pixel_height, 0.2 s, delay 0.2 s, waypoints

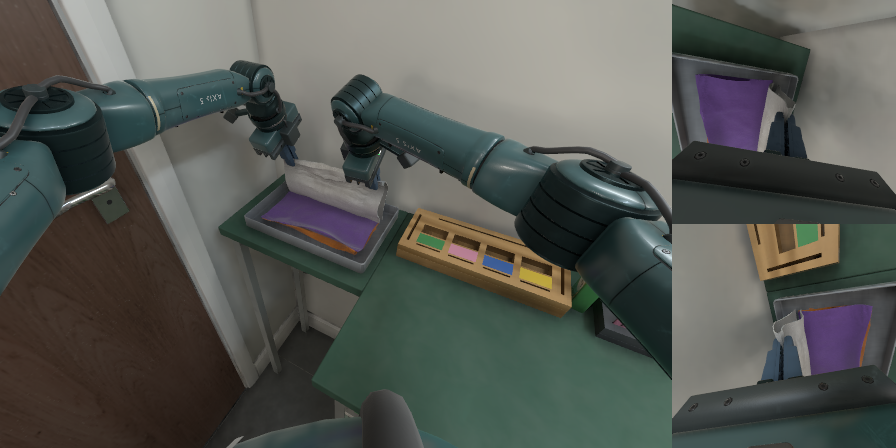R 77 355 523, 22 90 38, -39 44 -81, 2. L -102 358 620, 19 91 37, 45 -41 79, 2. Base. Head 8 42. Camera 479, 0 67 74, 100 0 0

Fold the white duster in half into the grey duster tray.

R368191109500499500498 L286167106500499499498 B500499500 E499500
